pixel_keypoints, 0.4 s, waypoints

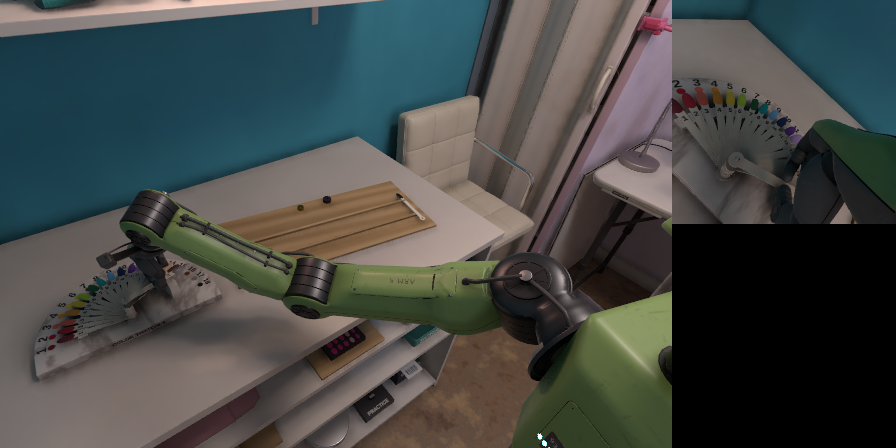R -354 119 768, 9 82 57, -70 -35 62, 0, tips 17 35 106, 19 54 108, 7 43 70, -10 40 63. Base. Camera 659, 4 -77 -64

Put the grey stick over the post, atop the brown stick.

R303521501324596505320588504t500501499i500500500m500500500r500500500 B500500500
